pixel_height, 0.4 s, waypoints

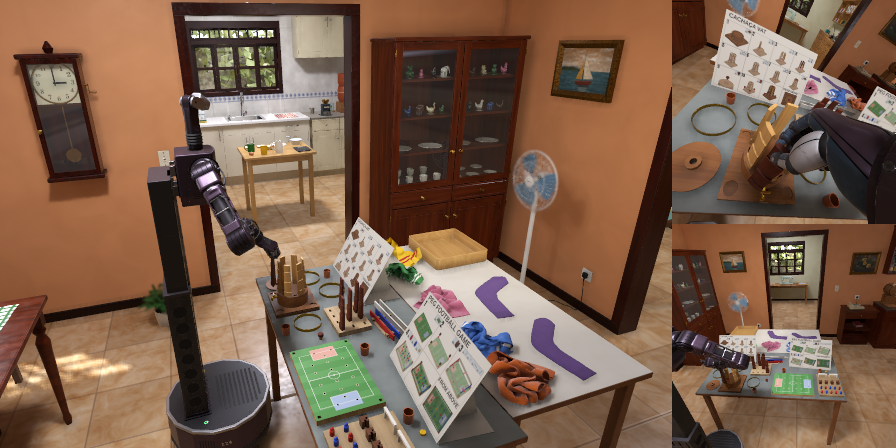R -302 884 1789, -1 96 26, 100 1 -2, 3, tips 15 34 104, 19 51 104, 4 49 102, -9 34 56, -18 33 50. Base. Camera 1127, -1 38 93, 100 2 0

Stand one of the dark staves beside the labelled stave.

R275255239500500499497t500514494i499494498m500494497r500500500l500500501 B500500500
